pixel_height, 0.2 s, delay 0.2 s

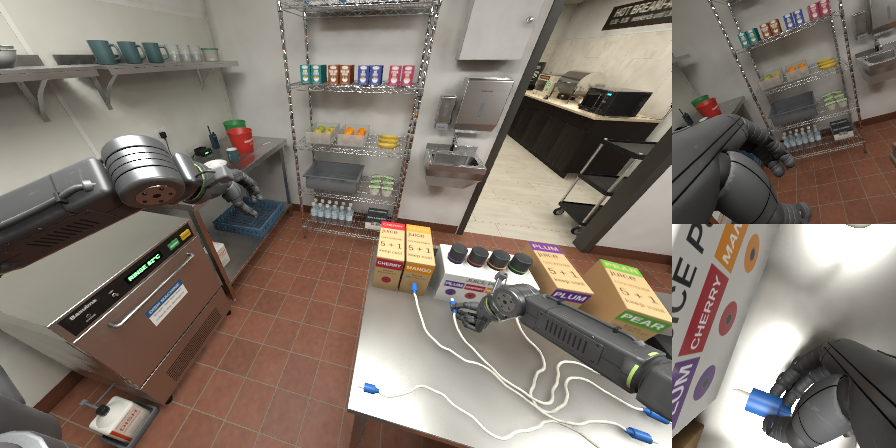R 366 622 386, -60 57 56, 54 81 -24, 13, tips 12 27 104, 20 54 105, 5 51 105, -8 36 47, -18 35 43. L -171 252 398, 38 90 23, 9 21 -97, 32, tips 13 -17 104, 20 -62 105, 5 -62 105, -8 -34 55, -18 -33 50. Base. Camera 682, 0 60 80, 100 0 0

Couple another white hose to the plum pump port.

R454306059500501500487t502510497i499491497m500498499r500499500l500500500 L254204429500500500501t500500500i500500500m500500500r500500500l501500500 B500500500
